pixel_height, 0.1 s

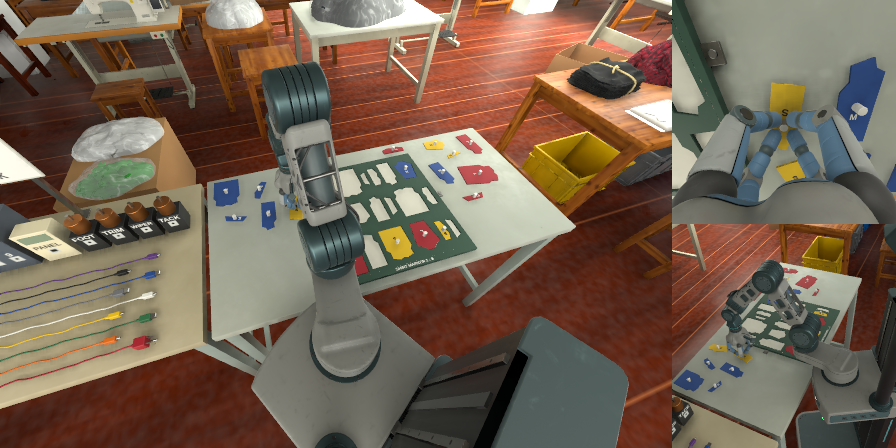R -141 697 601, 0 100 0, -81 0 59, 17, tips 0 -17 157, 18 0 157, 0 19 157, -18 0 157. Base. Head -48 54. Camera 722, 0 81 59, 100 0 0

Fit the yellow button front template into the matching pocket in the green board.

R295201025500500500492t500505500i496500500m500496500r504500500 B500500500
